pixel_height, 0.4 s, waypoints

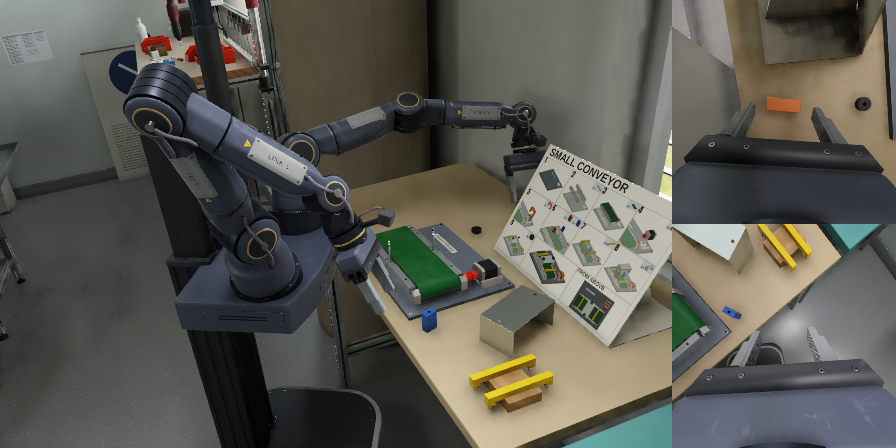R 23 616 843, 39 91 -17, -29 -6 -96, 66. L 467 711 1380, 4 91 -41, -99 0 -11, 82. Base. Camera 789, -5 47 88, 99 11 0

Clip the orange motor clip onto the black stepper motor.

R382295173500500500500 L530211033500500500500 B500500500
